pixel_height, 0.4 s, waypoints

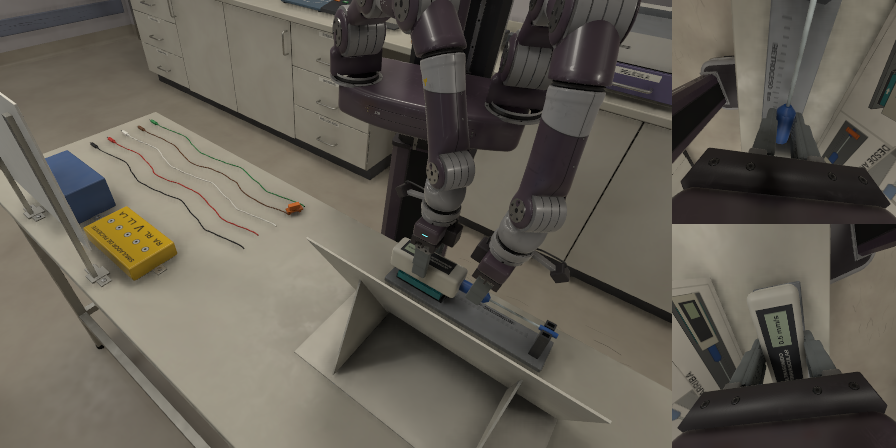R 203 601 575, 0 100 0, 63 0 78, 52. L 291 607 504, -12 99 10, -64 0 -77, 22. Base. Camera 683, 2 66 75, 100 -3 0

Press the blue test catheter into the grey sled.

R427260083500500500490 L474289075501500501478 B500500500
